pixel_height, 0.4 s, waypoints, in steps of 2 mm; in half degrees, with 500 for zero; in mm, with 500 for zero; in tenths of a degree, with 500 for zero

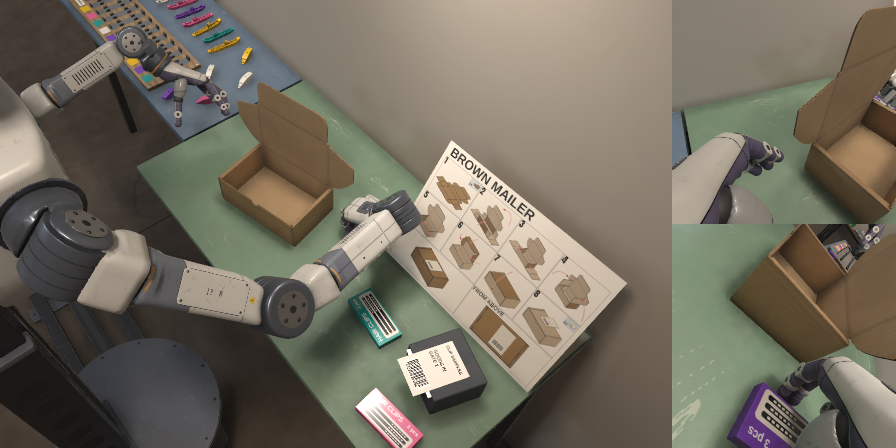R 60 1130 789, 12 98 13, -72 0 69, 67, tips 15 6 124, 23 88 125, 6 88 125, -10 40 66, -21 39 60. L -319 1009 1047, 22 76 -61, -89 -10 -44, 96, tips 15 12 123, 21 -106 124, 4 -106 125, -12 -106 122, -28 -105 102. Base. Camera 1927, 0 81 59, 100 0 0

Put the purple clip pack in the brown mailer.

R362233398500500500487t500509500i500490500m500491500l500500500 Lt500500500i500501500m500500500r500499500l500500500 B500501500
